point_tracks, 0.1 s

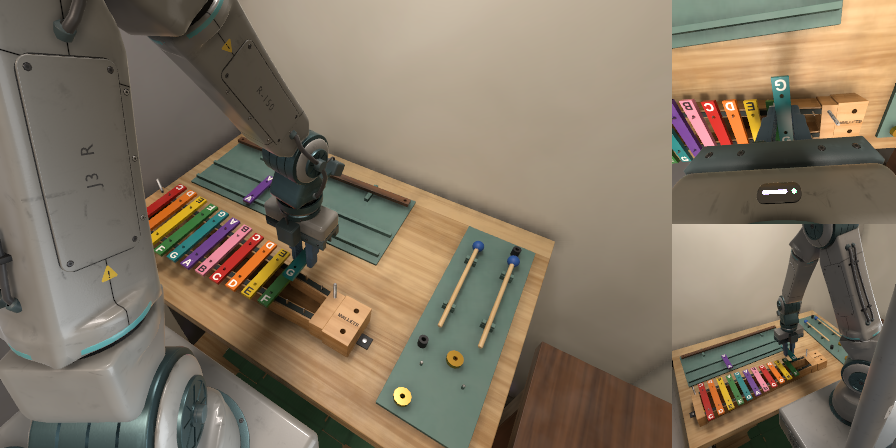R -55 57 674, -1 68 73, 85 39 -35, 20. Camera 1436, 1 -68 -73
0: (299.6, 206.5, 0.586)
1: (294.5, 250.4, 0.681)
2: (313.1, 259.9, 0.666)

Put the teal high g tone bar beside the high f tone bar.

0: (291.1, 227.1, 0.562)
1: (288.3, 270.3, 0.656)
2: (304.5, 279.2, 0.644)
